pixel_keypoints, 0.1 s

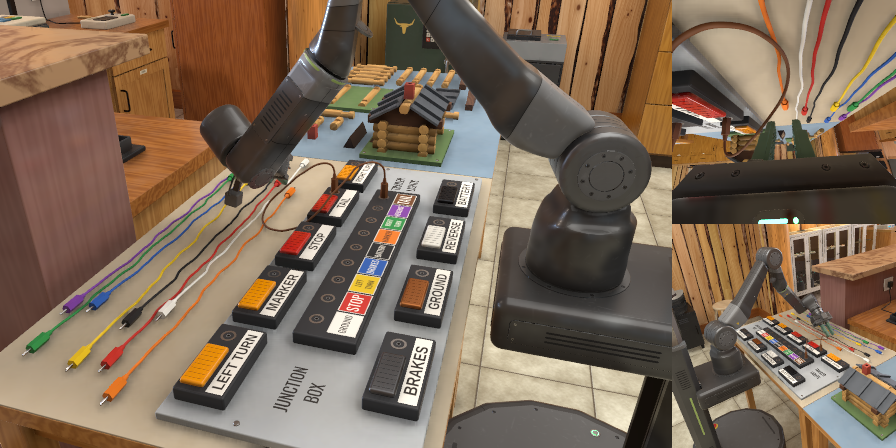R -117 -92 1166, 24 23 94, -95 -14 28, 21. Base. Camera 532, 0 -89 -46

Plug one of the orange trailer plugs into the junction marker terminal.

R418407508 B500500500
